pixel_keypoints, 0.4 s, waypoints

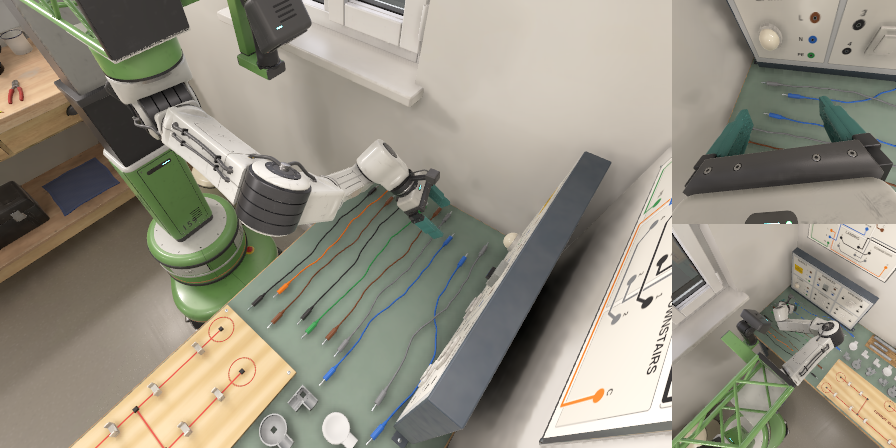R 262 -16 853, 73 58 36, -34 77 -54, 94. Base. Camera 1691, -2 -58 -81

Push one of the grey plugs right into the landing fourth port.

R580480459611495465613531487 B500500500
